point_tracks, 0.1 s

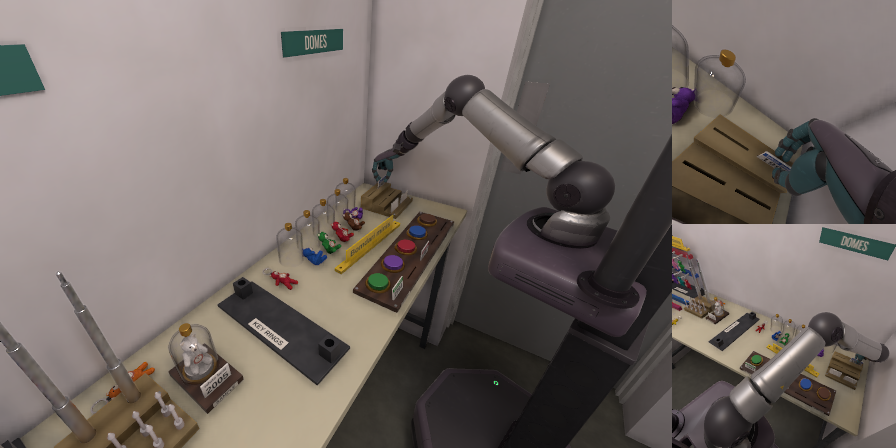R 190 -188 1337, 0 85 53, -84 -29 46, 15, tips 15 31 124, 24 62 125, 7 62 125, -10 40 66, -22 39 60. Base. Camera 1499, 0 -84 -54
0: (383.2, 149.5, 1.273)
1: (384.9, 178.6, 1.329)
2: (377.2, 176.7, 1.345)
3: (0.015, 0.031, 0.124)
4: (0.024, 0.062, 0.125)
5: (0.007, 0.062, 0.125)
6: (-0.010, 0.040, 0.066)
7: (-0.022, 0.039, 0.060)
base: (0.000, 0.000, 0.000)

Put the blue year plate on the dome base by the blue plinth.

0: (383.2, 149.5, 1.273)
1: (384.3, 178.4, 1.330)
2: (377.8, 176.8, 1.344)
3: (0.015, 0.036, 0.124)
4: (0.024, 0.057, 0.125)
5: (0.007, 0.057, 0.125)
7: (-0.021, 0.039, 0.059)
